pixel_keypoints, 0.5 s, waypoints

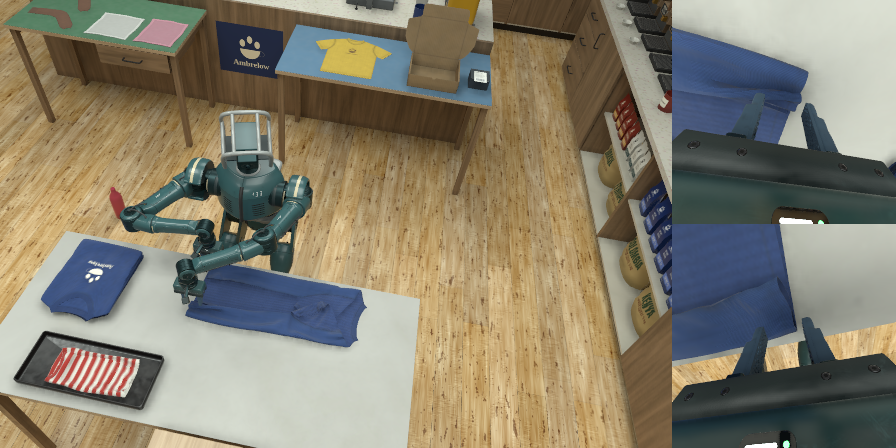R -518 155 2149, -7 66 75, -98 -19 7, 44. L -554 298 2014, -8 66 75, -98 -18 5, 48. Base. Camera 2618, 7 -66 -75

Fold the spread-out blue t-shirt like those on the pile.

R371537519384565517370562519 L349601517348626516364629514
